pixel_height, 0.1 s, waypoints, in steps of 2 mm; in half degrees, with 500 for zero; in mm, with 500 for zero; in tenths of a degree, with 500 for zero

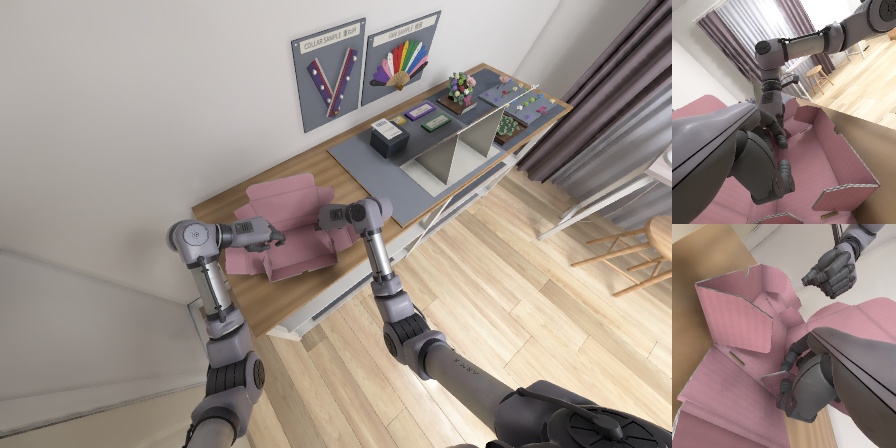R -36 678 374, -24 90 37, -97 -18 -19, 0, tips 14 40 107, 21 52 110, 5 45 63, -12 43 56, -28 40 51. L -182 605 267, 26 96 12, -88 29 -38, 6, tips 15 -32 108, 22 -62 110, 5 -44 74, -11 -40 66, -27 -38 60. Base. Camera 1490, 0 87 49, 100 0 0

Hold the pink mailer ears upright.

R325226404499500500501t506519488i498479481m500500500r500500500l500500500 L266255435500498498504t500504500i500497500m500500500r500500499l500500500 B500500500
